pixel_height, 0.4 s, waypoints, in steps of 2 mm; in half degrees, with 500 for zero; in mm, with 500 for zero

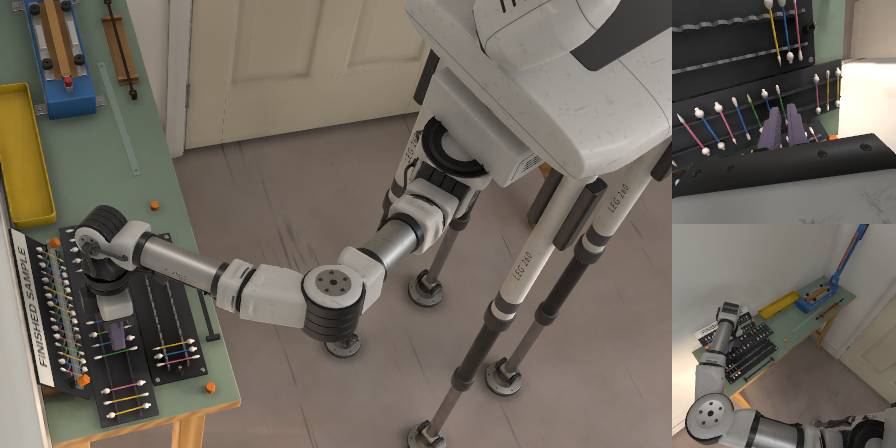R -120 1592 780, 11 94 -32, 33 -34 -88, 10. Camera 2441, 13 83 54, 99 -15 0

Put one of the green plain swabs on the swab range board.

R113339422500500501500
